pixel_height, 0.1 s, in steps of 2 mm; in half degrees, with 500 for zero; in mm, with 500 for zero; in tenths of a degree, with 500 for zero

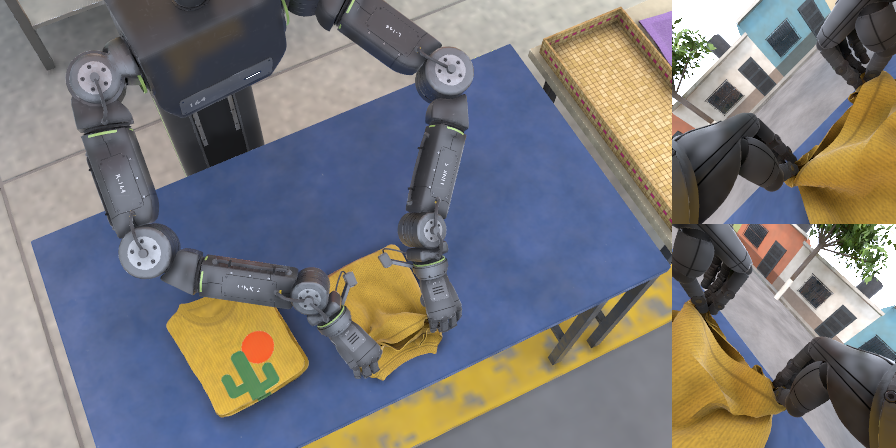R 13 1433 406, 20 96 -21, 67 -29 -69, 0, tips 10 27 102, 17 34 102, 4 35 103, -11 38 102, -24 39 92. L 134 1434 474, 8 95 -29, -27 30 92, 0, tips 13 -27 103, 18 -37 104, 4 -34 103, -11 -38 102, -23 -40 92. Base. Camera 2268, -4 90 44, 100 4 0

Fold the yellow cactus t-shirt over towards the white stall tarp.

R374365414501500501500t508534481i497482487m501491494r500500500l500501500 L435331414501500500500t505464478i497520487m501508495 B500500500
